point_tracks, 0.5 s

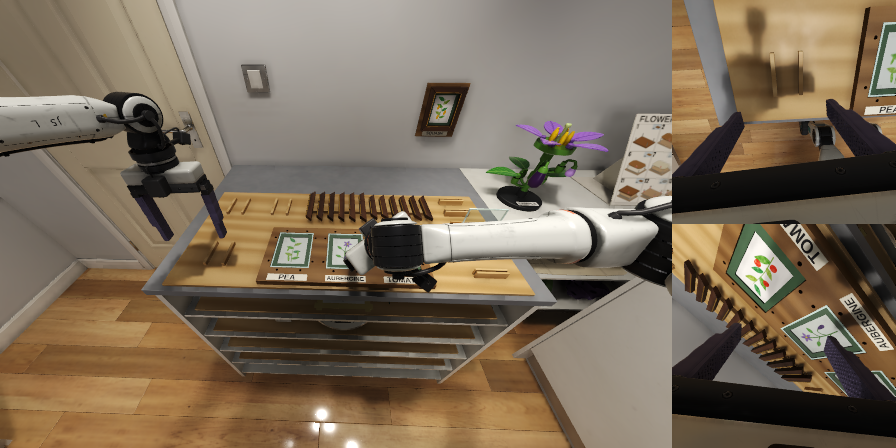R 85 43 550, 2 6 100, -80 60 -2, 116. L -335 21 531, 1 80 60, 100 -5 4, 115. Base. Head 3 43. Camera 502, 0 -73 -68
0: (377.7, 241.7, 0.431)
1: (391.5, 223.8, 0.552)
2: (347.6, 257.3, 0.549)
10: (170.7, 186.6, 0.458)
11: (222.8, 230.5, 0.534)
12: (164.4, 233.2, 0.528)
base: (0.000, 0.000, 0.000)
head: (0.044, 0.751)

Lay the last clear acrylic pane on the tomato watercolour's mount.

0: (415.4, 224.7, 0.421)
1: (402.2, 199.7, 0.545)
2: (395.0, 255.3, 0.537)
10: (170.7, 186.5, 0.458)
11: (222.8, 230.5, 0.534)
12: (164.3, 233.2, 0.528)
